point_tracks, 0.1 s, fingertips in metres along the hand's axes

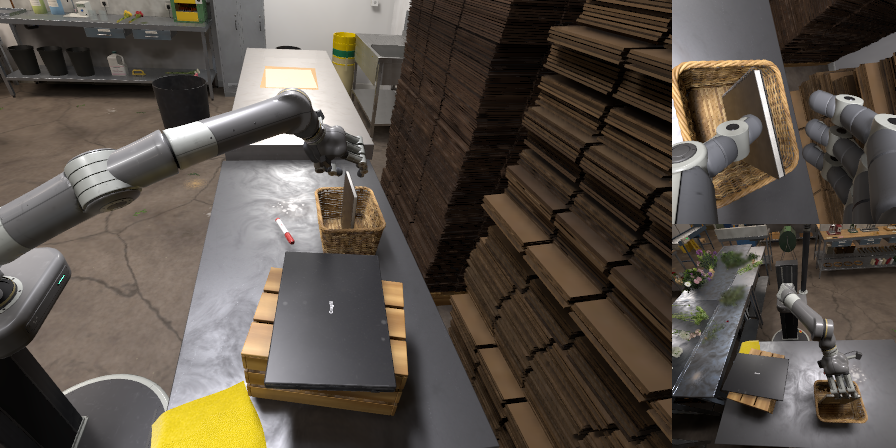R 33 -163 1015, 47 31 83, 88 -27 -40, 43, tips 0 -34 176, 30 32 178, 0 32 178, -30 32 178. Camera 761, 6 -79 -61
0: (326.0, 145.0, 0.916)
1: (336.9, 169.4, 1.028)
2: (356.6, 162.0, 1.003)
3 thumb: (0.000, -0.034, 0.176)
4 index: (0.030, 0.032, 0.178)
5 middle: (0.000, 0.032, 0.178)
6 ring: (-0.030, 0.032, 0.178)

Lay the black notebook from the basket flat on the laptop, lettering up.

0: (328.9, 155.4, 0.936)
1: (338.3, 178.4, 1.049)
2: (357.9, 171.5, 1.025)
